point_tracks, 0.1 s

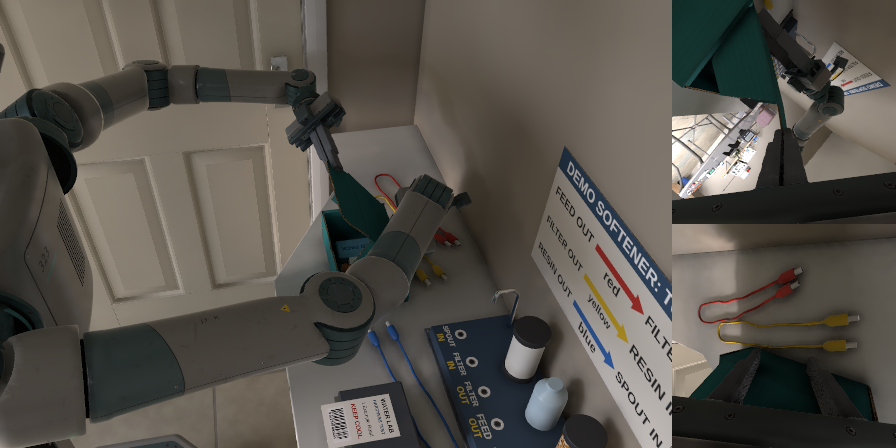R 138 41 1306, -8 32 94, 17 94 -31, 72. L -4 -113 1226, 29 74 -60, 72 -59 -38, 2. Base. Camera 978, 0 -73 -68
0: (411.4, 224.3, 1.193)
1: (395.8, 222.2, 1.320)
2: (404.4, 263.3, 1.291)
10: (316.5, 127.3, 1.298)
11: (337.1, 162.9, 1.222)
12: (329.2, 169.7, 1.230)
base: (0.000, 0.000, 0.000)

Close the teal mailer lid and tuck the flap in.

0: (411.5, 224.1, 1.192)
1: (395.8, 222.1, 1.319)
2: (404.4, 263.2, 1.291)
10: (311.5, 134.1, 1.308)
11: (331.9, 167.3, 1.227)
12: (327.0, 174.6, 1.238)
